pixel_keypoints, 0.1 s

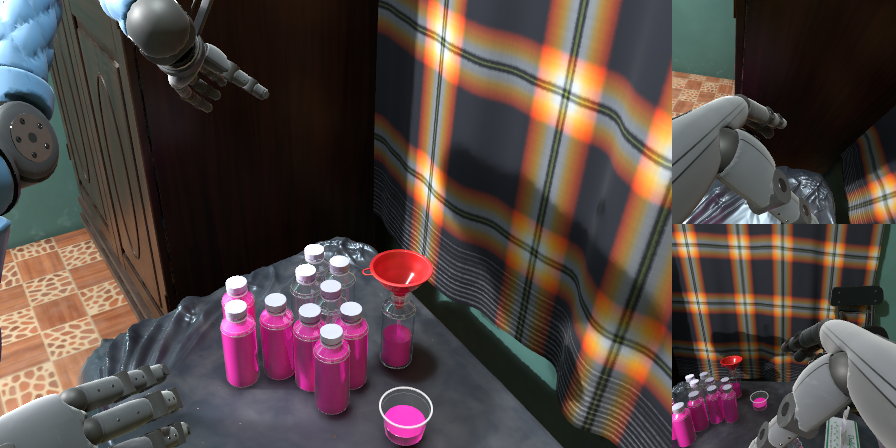R -188 152 509, 9 16 98, 91 -42 -2, 96, tips 17 -13 122, 29 106 123, 6 107 125, -18 107 121. L -148 -201 985, 63 36 69, 66 21 -72, 96, tips 17 13 122, 29 -106 124, 6 -107 125, -18 -107 121. Camera 791, 0 -85 -53

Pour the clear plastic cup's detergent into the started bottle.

R165836502189841502324748502 L336234500423303501380295500
